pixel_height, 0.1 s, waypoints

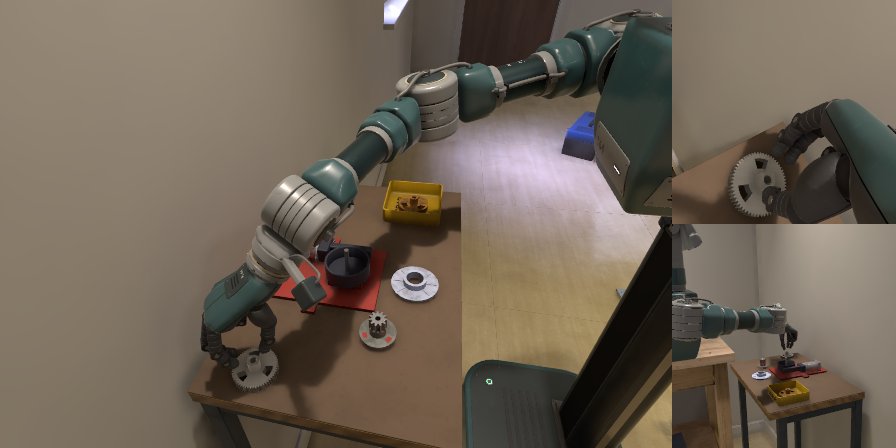R -151 465 323, 1 100 -1, -95 0 -31, 28, tips 14 25 124, 24 68 125, 7 68 125, -10 40 66, -22 39 59. Base. Camera 521, -4 61 79, 100 6 0

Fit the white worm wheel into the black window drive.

R247350055500500500501t500500500i500501500m500501500r500499500l500500500 B500500500
